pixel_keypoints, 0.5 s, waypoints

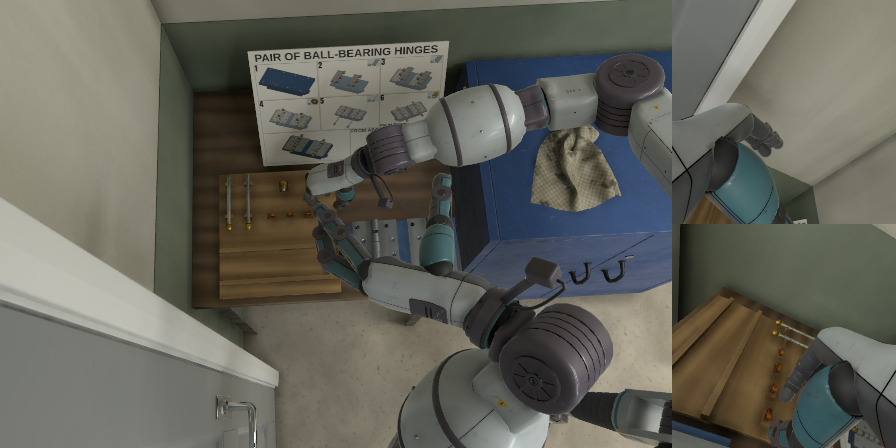R -20 -48 1398, -4 39 92, -100 -8 -1, 13, tips 21 35 153, 23 81 155, 8 54 93. L 55 -23 715, -18 -77 61, 96 -28 -7, 119, tips 21 14 152, 30 -130 154, 6 -130 154. Base. Camera 1385, 0 -29 -96

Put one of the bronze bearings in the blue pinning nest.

R492444513498478512481476512t500499500i500500500m500500501 L572597500604443500489493500t500500500m500500500 B500500500
